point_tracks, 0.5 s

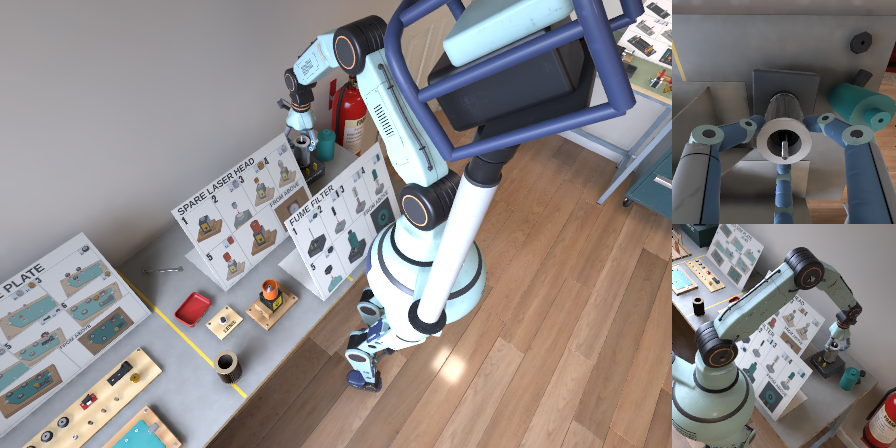R -118 -277 1392, -6 59 80, 93 -26 26, 50, tips 0 -33 146, 29 17 146, -29 17 146. Base. Camera 1121, 6 -59 -80
0: (300.2, 113.8, 1.296)
1: (290.7, 144.3, 1.383)
2: (310.4, 140.0, 1.401)
3: (0.000, -0.033, 0.146)
4: (0.029, 0.017, 0.146)
5: (-0.029, 0.017, 0.146)
base: (0.000, 0.000, 0.000)

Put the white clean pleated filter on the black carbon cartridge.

0: (300.1, 117.2, 1.306)
1: (292.7, 146.7, 1.396)
2: (308.1, 143.4, 1.410)
3: (0.000, -0.024, 0.144)
4: (0.019, 0.010, 0.143)
5: (-0.019, 0.010, 0.143)
